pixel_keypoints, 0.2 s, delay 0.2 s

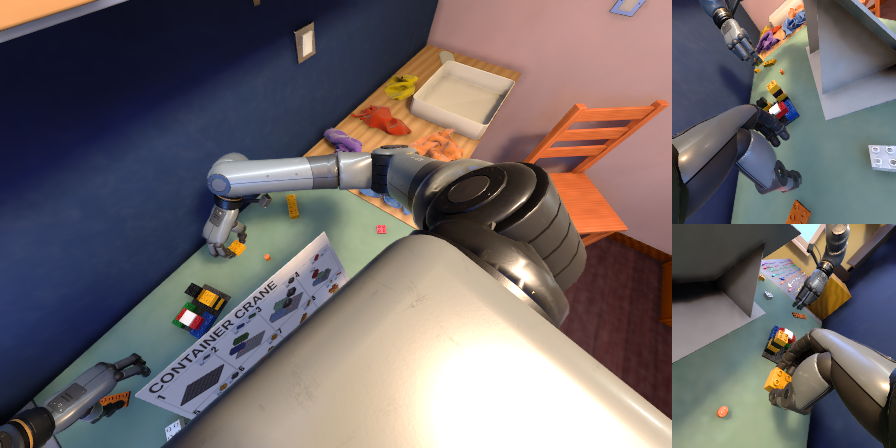R -277 62 663, 0 52 85, -56 71 -43, 27, tips 17 22 123, 25 65 125, 6 66 124, -13 42 56. L -456 361 534, 0 51 86, -39 79 -47, 50, tips 17 -13 124, 27 -80 125, 6 -80 124, -13 -40 66. Base. Camera 737, 0 -51 -86

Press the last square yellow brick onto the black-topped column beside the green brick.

R333534416366557427356572434t501511498i499493498m500495498r500499501 L245749500t500500500i500500500m500500500r500500500 B500500500
